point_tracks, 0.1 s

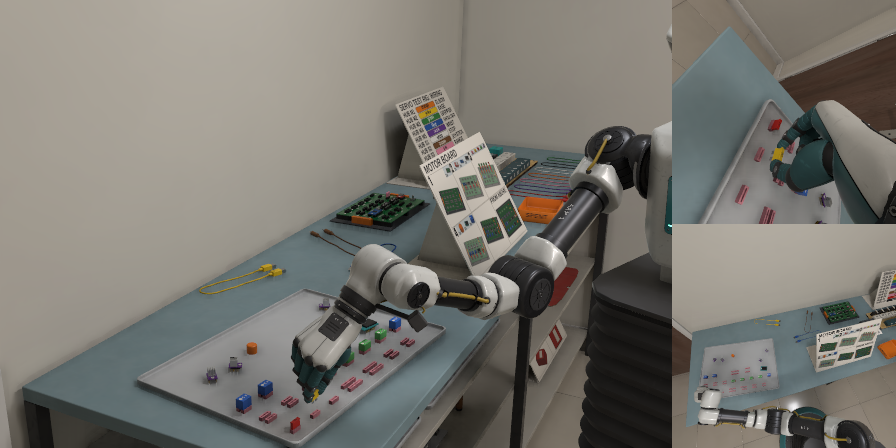R -34 271 1320, -27 83 48, -58 26 -77, 5, tips 15 33 124, 16 62 126, 7 44 67, -10 41 60, -21 40 54. Base. Camera 722, 0 -95 -31
0: (334.1, 333.8, 1.262)
1: (318.5, 387.2, 1.329)
2: (309.2, 393.6, 1.310)
3: (0.015, 0.033, 0.124)
4: (0.016, 0.062, 0.126)
5: (0.007, 0.044, 0.067)
6: (-0.010, 0.041, 0.060)
7: (-0.021, 0.040, 0.054)
base: (0.000, 0.000, 0.000)

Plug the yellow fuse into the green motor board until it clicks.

0: (322.4, 303.7, 1.271)
1: (309.2, 359.7, 1.336)
2: (302.0, 364.8, 1.321)
3: (0.016, 0.043, 0.121)
4: (0.017, 0.050, 0.122)
5: (0.007, 0.044, 0.066)
6: (-0.010, 0.041, 0.058)
7: (-0.021, 0.040, 0.053)
